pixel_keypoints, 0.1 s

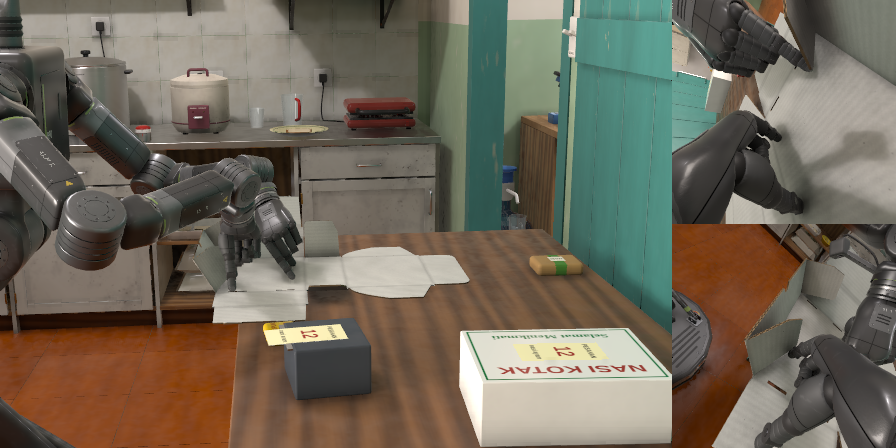R -197 104 1731, 2 99 15, -8 -15 99, 73, tips 15 -12 123, 15 107 123, 6 44 74, -10 41 66, -22 39 60. L -98 89 1861, 44 87 24, -7 -23 97, 53, tips 8 -3 126, 12 -95 126, 6 -45 63, -10 -43 56, -22 -42 51. Base. Camera 543, -1 -97 -24

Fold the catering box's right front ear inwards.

R390487505395587504391572506t500500500i501500500m500500500r500500500l500500500 L426499504452568501452580509t507493501i504512502m500500500r500500500l500500500 B500500500
